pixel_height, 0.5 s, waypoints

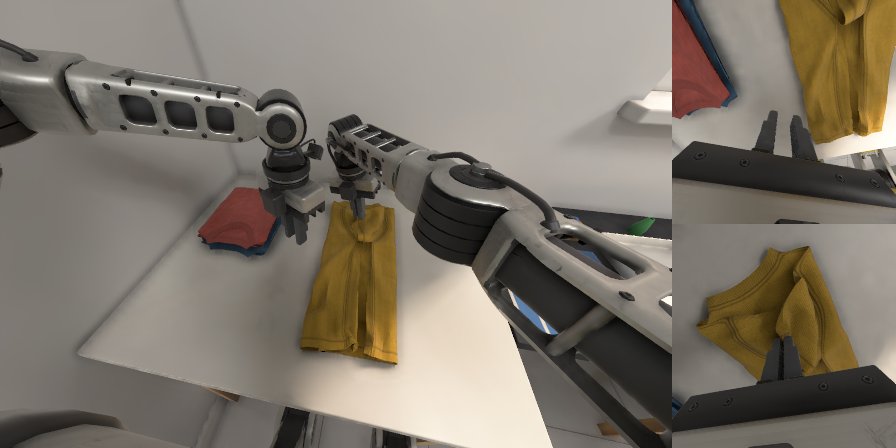R 60 389 432, 19 98 -3, 87 -18 -46, 3. L -77 316 293, -3 100 -4, 77 0 -63, 20. Base. Camera 438, 0 70 71, 100 0 0

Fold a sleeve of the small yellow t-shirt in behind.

R358211050506500506503 L295233122 B500500500
